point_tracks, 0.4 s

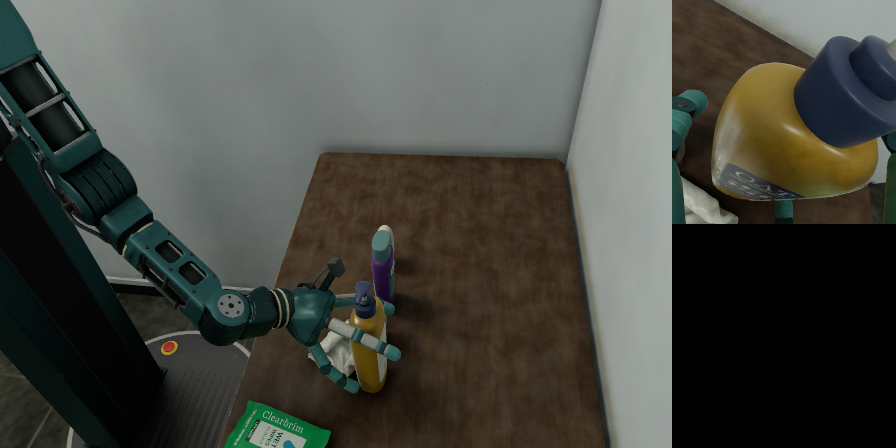R 61 195 885, 87 47 13, -27 69 -68, 140, tips 0 -80 154, 67 39 154, -67 39 154. Camera 872, -11 -72 -69
0: (306.8, 312.5, 0.870)
1: (384.7, 307.0, 0.939)
2: (361.6, 392.2, 0.831)
3: (0.000, -0.080, 0.154)
4: (0.067, 0.039, 0.154)
5: (-0.067, 0.039, 0.154)

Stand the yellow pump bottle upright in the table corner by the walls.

0: (306.7, 312.4, 0.870)
1: (380.9, 320.4, 0.920)
2: (366.0, 375.7, 0.850)
3: (0.000, -0.044, 0.160)
4: (0.044, 0.026, 0.158)
5: (-0.044, 0.026, 0.158)
